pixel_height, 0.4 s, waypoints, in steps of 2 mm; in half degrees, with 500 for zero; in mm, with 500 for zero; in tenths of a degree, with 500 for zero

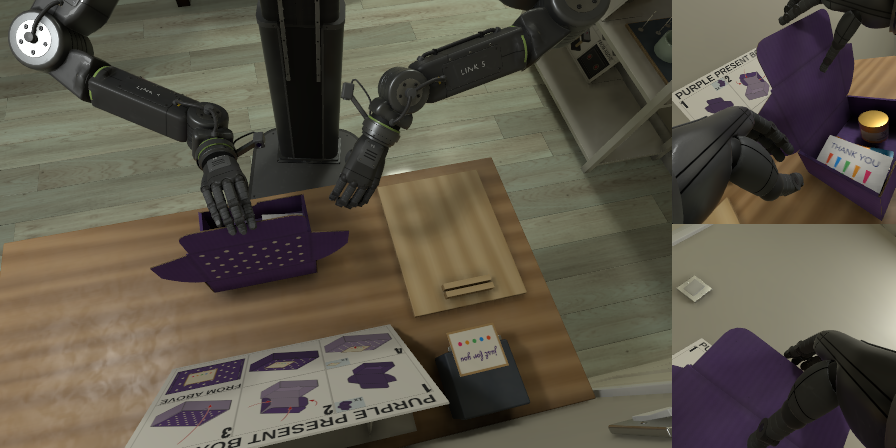R -118 581 263, 35 45 -83, 16 -89 -42, 81, tips 13 -10 103, 18 89 104, 3 90 105, -11 90 102, -24 88 86. L 19 657 366, -36 93 -8, 24 18 95, 22, tips 12 -22 104, 18 -56 105, 4 -56 105, -11 -57 102, -23 -59 91. Base. Camera 1636, 2 91 41, 100 -2 0

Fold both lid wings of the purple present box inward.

R249218515466500493500t500500500i500500500m500500500r500500500l500500500 L356188510496464518499t500499500i500501500m500501500r500501501l500501500 B500500500
